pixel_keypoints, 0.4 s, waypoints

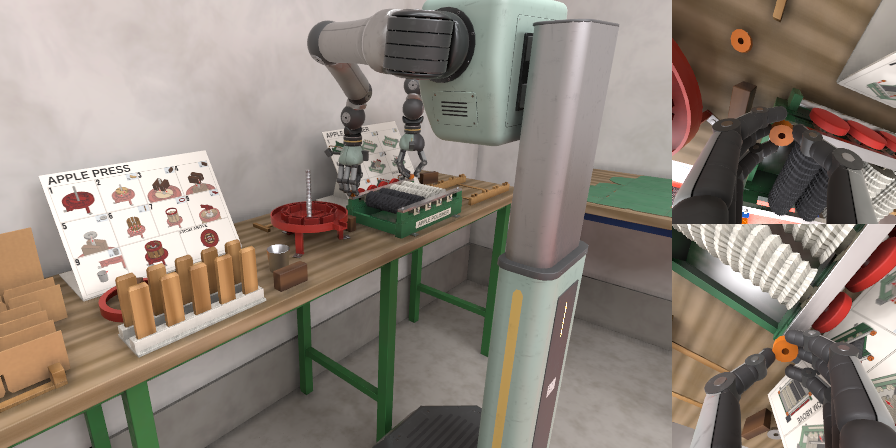R 279 -191 1657, 2 94 33, -100 -2 10, 23, tips 0 -19 144, 23 10 144, 0 22 147, -23 7 142. L 53 -113 1453, 0 94 34, 48 -30 83, 22, tips 0 18 144, 23 -6 142, 0 -21 147, -23 -12 145. Base. Camera 499, -1 -94 -34

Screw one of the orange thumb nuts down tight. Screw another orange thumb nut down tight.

R574374499577422499569422499t500522490i500497499m500480493r500500500 L516393500517446496513449504t500480492i500500500m500518493r500505498 B500500500
